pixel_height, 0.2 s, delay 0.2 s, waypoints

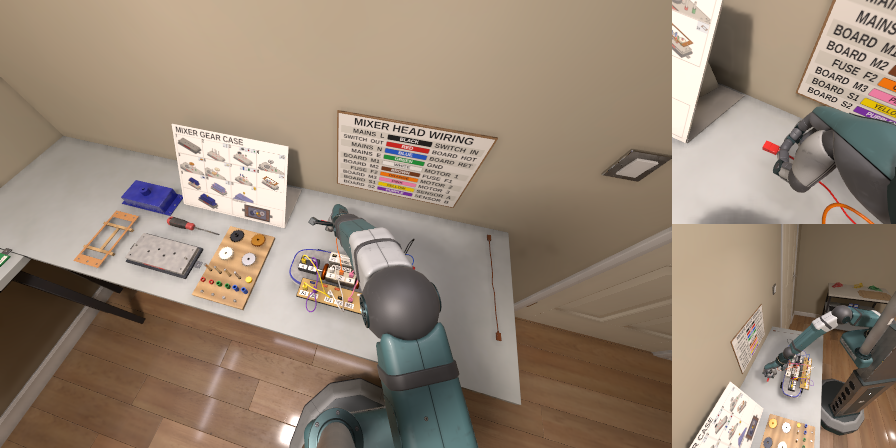R -26 781 482, -39 92 7, 31 6 95, 0, tips 17 43 107, 19 55 108, 6 45 62. Base. Head 82 58. Camera 855, 0 85 53, 100 0 0

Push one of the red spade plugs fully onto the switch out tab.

R330220084501499500500t502513491i503487493m500500500 E497500
